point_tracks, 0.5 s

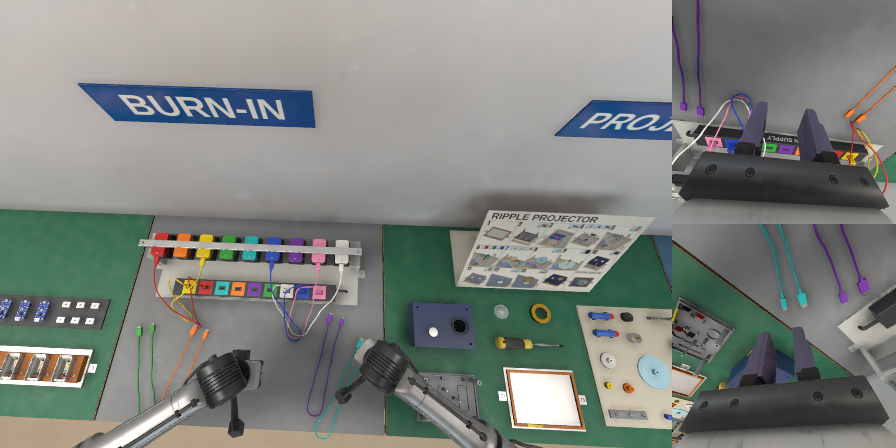R 92 335 715, 0 36 93, -76 -60 24, 22. L -215 357 708, 0 36 93, -100 -4 2, 38. Base. Head 0 69. Camera 941, 0 -36 -93
0: (378.9, 362.9, 0.603)
1: (378.9, 364.7, 0.710)
2: (365.3, 352.4, 0.720)
10: (230.5, 375.0, 0.596)
11: (235.4, 367.9, 0.708)
12: (258.8, 369.2, 0.707)
base: (0.000, 0.000, 0.000)
head: (-0.001, 1.199)

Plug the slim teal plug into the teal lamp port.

0: (375.1, 361.2, 0.671)
1: (377.5, 364.7, 0.776)
2: (361.6, 350.3, 0.789)
10: (230.5, 375.0, 0.596)
11: (235.2, 367.9, 0.708)
12: (259.0, 369.2, 0.707)
